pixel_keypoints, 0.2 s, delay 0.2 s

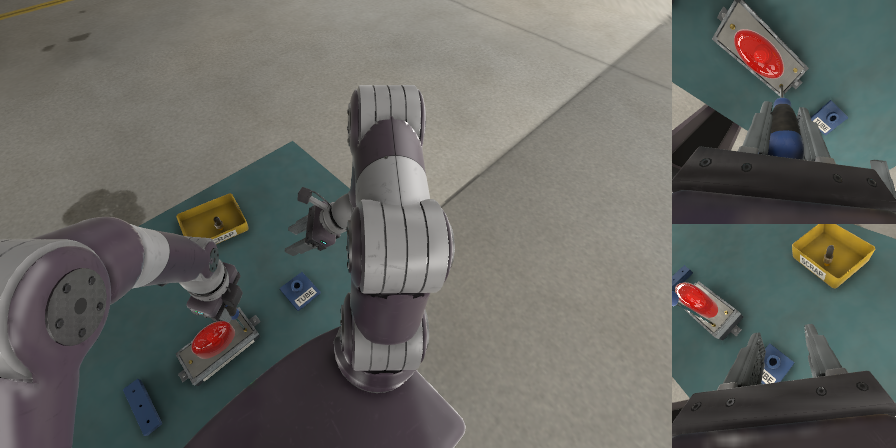R -103 39 800, -73 36 58, 5 -82 57, 50. L -225 173 686, -3 54 84, 29 -80 53, 30. Base. Camera 854, 0 -58 -82

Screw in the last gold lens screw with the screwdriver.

R492495500 L377588500387613491396636502 B500500500
